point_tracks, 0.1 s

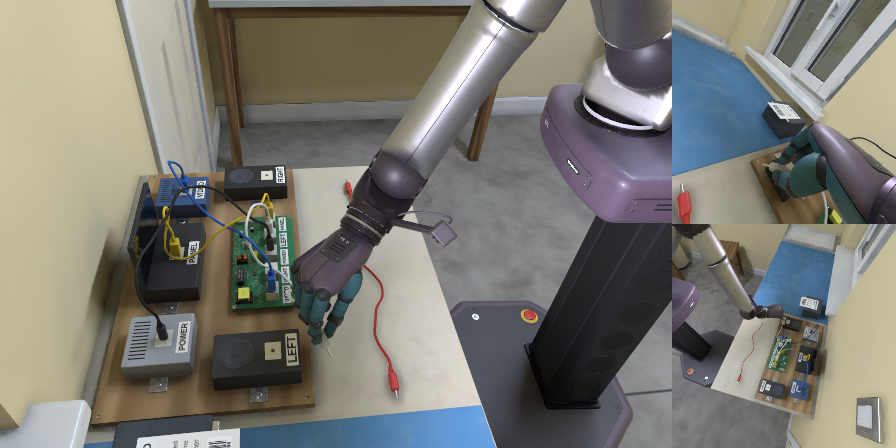R -18 144 683, -19 89 42, -66 20 -72, 1, tips 16 35 124, 17 57 125, 7 44 64, -10 41 57, -22 41 52. Base. Camera 656, 3 -74 -68
0: (338.1, 253.1, 0.633)
1: (326.4, 328.4, 0.691)
2: (315.8, 333.9, 0.676)
3: (0.016, 0.035, 0.124)
4: (0.017, 0.057, 0.125)
5: (0.007, 0.044, 0.064)
6: (-0.010, 0.041, 0.057)
7: (-0.022, 0.041, 0.052)
base: (0.000, 0.000, 0.000)

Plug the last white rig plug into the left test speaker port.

0: (348.8, 255.9, 0.618)
1: (316.9, 321.8, 0.684)
2: (310.0, 329.2, 0.667)
3: (0.017, 0.045, 0.121)
4: (0.018, 0.046, 0.122)
5: (0.007, 0.045, 0.063)
6: (-0.011, 0.042, 0.057)
7: (-0.022, 0.042, 0.051)
